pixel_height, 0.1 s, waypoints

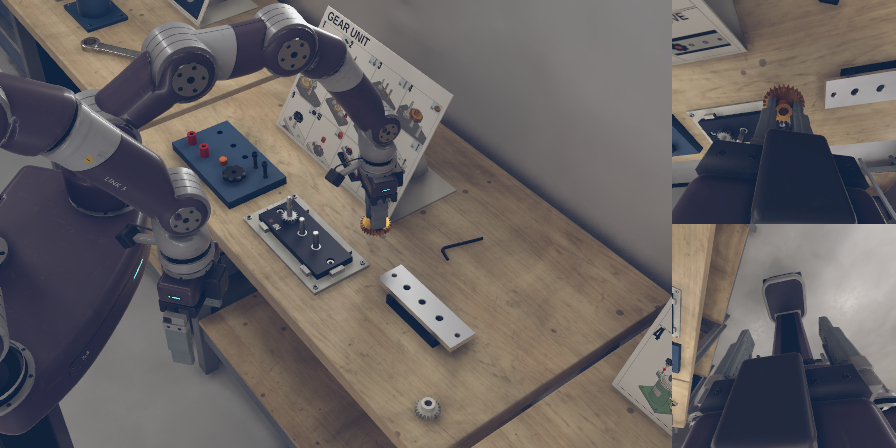R -184 920 782, 0 100 0, -25 0 -97, 94. L 79 1153 1252, 1 100 0, 27 -1 -96, 23. Base. Camera 1256, 0 68 73, 100 0 0

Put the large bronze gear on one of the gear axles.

R196325337500500500500 L349205119500501501477 B499499500
